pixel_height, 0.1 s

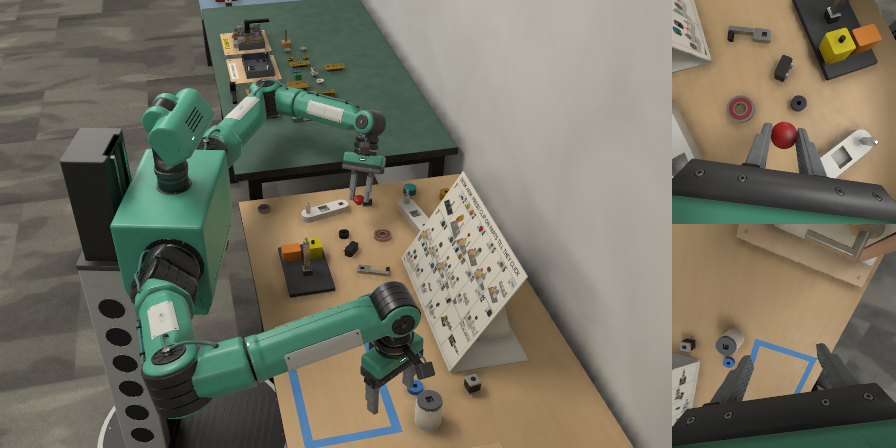R 91 1082 937, 0 100 0, -74 0 -67, 80. L 56 1229 1776, -14 87 -48, -96 1 29, 30. Base. Camera 1325, 0 60 80, 100 1 0

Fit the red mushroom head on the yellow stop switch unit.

R390392243500500500500 L344203096500510501490 B500500500
